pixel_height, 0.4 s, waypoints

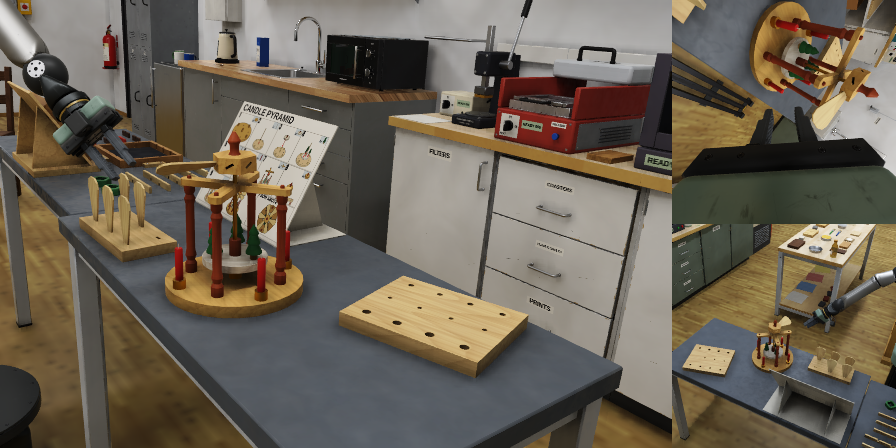R -376 275 1113, 68 66 -32, 73 -67 14, 30. Base. Camera 494, 2 31 95, 100 -5 0

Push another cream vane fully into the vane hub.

R120168195520483550500 B500500500
